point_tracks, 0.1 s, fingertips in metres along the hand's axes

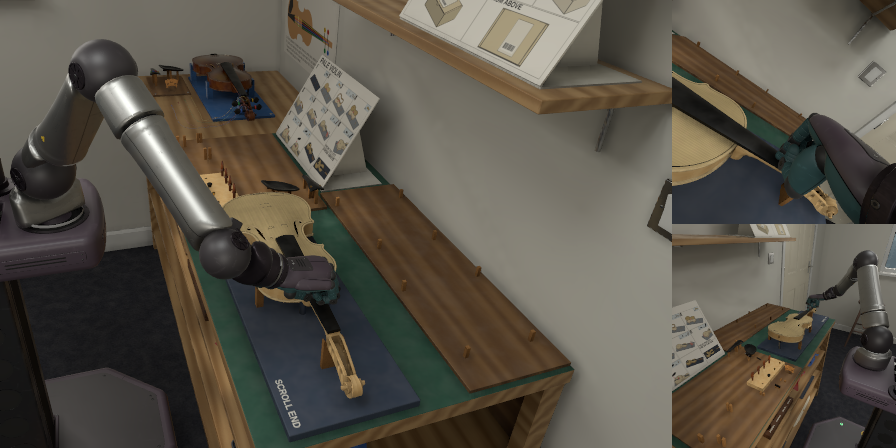R -29 137 1046, 20 71 67, 90 -41 17, 0, tips 21 44 80, 17 48 125, 6 43 74, -10 40 66, -23 39 60. Base. Camera 775, 8 -85 -52
0: (302.8, 254.0, 0.965)
1: (313.6, 301.7, 1.044)
2: (323.6, 296.8, 1.048)
3 thumb: (0.021, 0.044, 0.080)
4 index: (0.017, 0.048, 0.125)
5 middle: (0.006, 0.043, 0.074)
6 ring: (-0.010, 0.040, 0.066)
7 little: (-0.023, 0.039, 0.060)
base: (0.000, 0.000, 0.000)

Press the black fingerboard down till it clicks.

0: (303.7, 245.6, 0.956)
1: (314.1, 294.6, 1.035)
2: (324.3, 289.8, 1.039)
5 middle: (0.006, 0.044, 0.074)
